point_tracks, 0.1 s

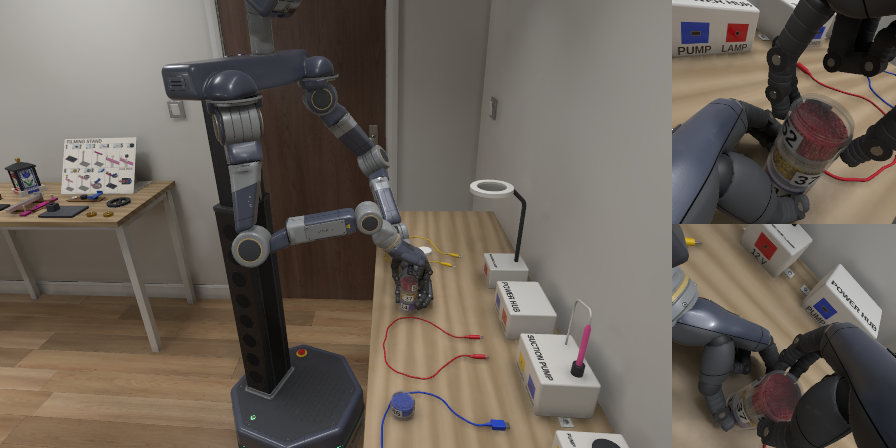R 203 156 1154, 5 90 42, 100 -7 5, 43, tips 16 16 124, 24 74 125, 6 74 125, -10 43 56, -22 42 51. L 207 219 1185, -37 84 -39, -87 -17 47, 43, tips 15 -17 124, 24 -74 125, 7 -75 126, -10 -43 56, -22 -42 51. Base. Camera 729, -5 -91 -42
0: (409.9, 241.2, 1.103)
1: (397.4, 280.7, 1.152)
2: (420.0, 278.9, 1.155)
3: (0.016, 0.016, 0.124)
4: (0.024, 0.074, 0.125)
5: (0.006, 0.074, 0.125)
6: (-0.010, 0.043, 0.056)
7: (-0.022, 0.042, 0.051)
10: (420.7, 263.1, 1.231)
11: (397.7, 297.6, 1.200)
12: (418.8, 303.3, 1.170)
13: (0.015, -0.017, 0.124)
14: (0.024, -0.074, 0.125)
15: (0.007, -0.075, 0.126)
16: (-0.010, -0.043, 0.056)
17: (-0.022, -0.042, 0.051)
base: (0.000, 0.000, 0.000)

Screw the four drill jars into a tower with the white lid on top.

0: (410.4, 241.5, 1.102)
1: (400.6, 279.0, 1.160)
2: (418.0, 281.5, 1.144)
3: (0.016, 0.036, 0.121)
4: (0.023, 0.064, 0.123)
5: (0.006, 0.065, 0.122)
6: (-0.010, 0.042, 0.056)
7: (-0.022, 0.041, 0.051)
10: (417.9, 263.1, 1.236)
11: (399.6, 299.2, 1.197)
12: (416.1, 302.9, 1.177)
13: (0.016, -0.048, 0.116)
14: (0.022, -0.058, 0.121)
15: (0.006, -0.059, 0.120)
17: (-0.021, -0.041, 0.051)
